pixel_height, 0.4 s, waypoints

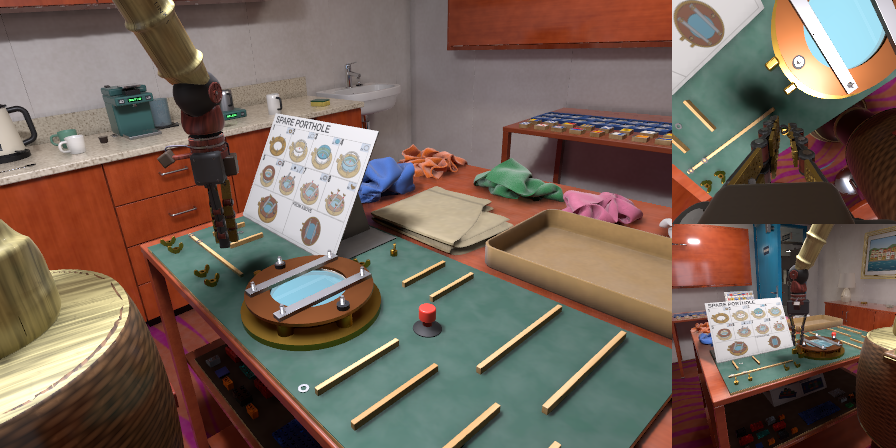R -251 366 824, -1 100 1, 6 1 -100, 14. Base. Camera 487, -3 40 92, 100 8 0

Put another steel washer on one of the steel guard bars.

R242256117499448499498 B500500500
